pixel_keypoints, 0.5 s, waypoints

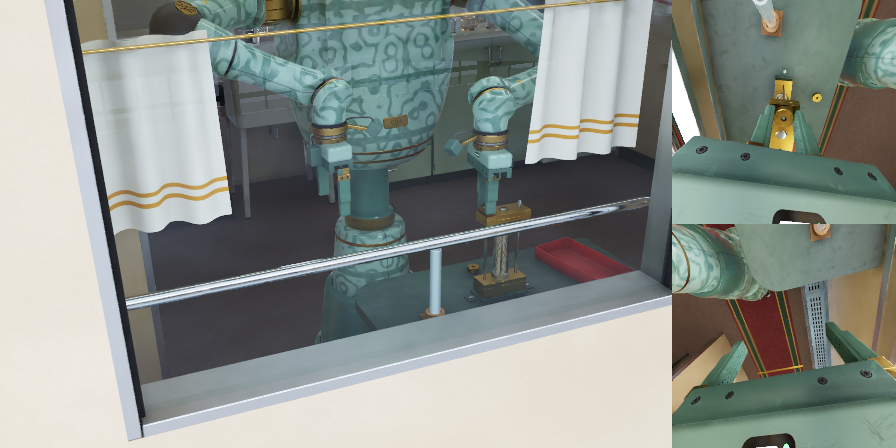R -4 -49 1460, 6 91 40, 34 36 -87, 110. L 298 -39 1484, 4 92 40, -21 -39 90, 27. Base. Camera 778, -4 -92 -40

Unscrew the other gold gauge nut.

R493373500486445500508478500 L651383501644469489654469514 B500500500
